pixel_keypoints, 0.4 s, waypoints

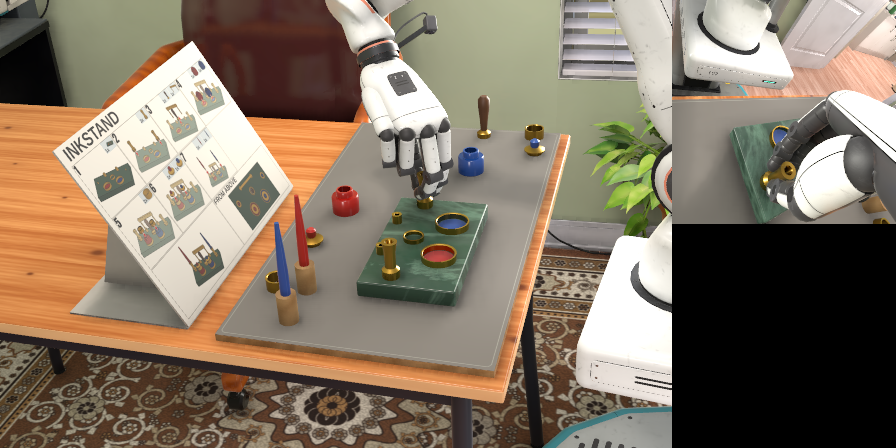R 135 -63 1485, 9 86 50, 42 42 -81, 6, tips 21 51 176, 33 79 178, 9 79 177, -15 60 80, -31 59 72. Camera 1513, -8 -86 -50

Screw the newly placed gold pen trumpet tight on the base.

R582332499581435498589442500t499499500i500501500m500500500r500500500l501500500
